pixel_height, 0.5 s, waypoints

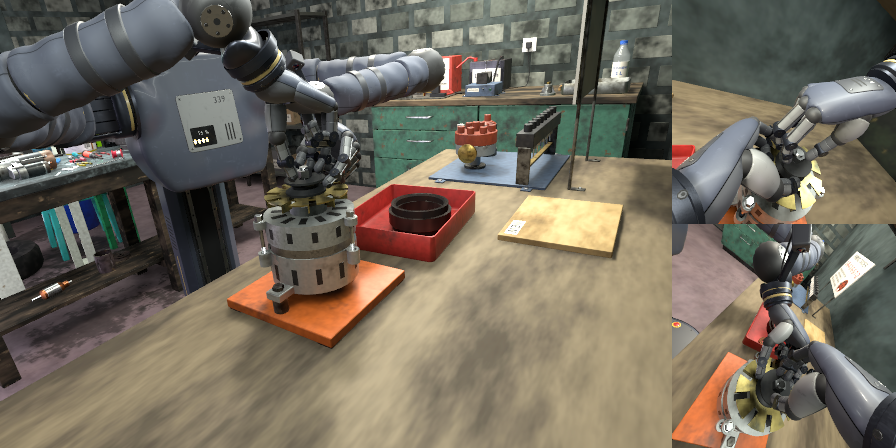R -58 139 573, 1 100 0, 68 0 73, 27, tips 15 26 125, 24 67 126, 7 68 125, -10 40 66, -22 39 59. L -49 161 587, -46 50 -74, -85 0 53, 29, tips 15 -16 124, 15 -76 125, 6 -44 67, -10 -40 59, -21 -40 53. Camera 345, -3 37 93, 100 9 0

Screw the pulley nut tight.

R302166206500500500489t500506500i500494500m500495500r500500500l500500500 L311177185500500500485t502473494i504527493m500498496r499498498l500498498
